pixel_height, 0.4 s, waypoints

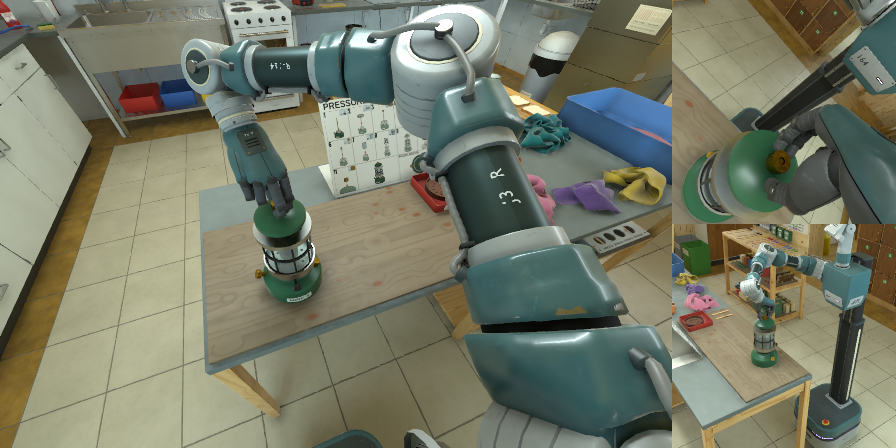R -112 341 361, -2 100 0, 56 1 -83, 30, tips 16 25 124, 24 69 125, 7 69 125, -10 42 59, -21 39 54. Base. Head -20 48. Camera 622, 0 74 67, 100 0 0

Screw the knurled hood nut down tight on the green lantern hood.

R275201282502388499501t499499500i500501500m500501500r500497505l500499503 B500500500
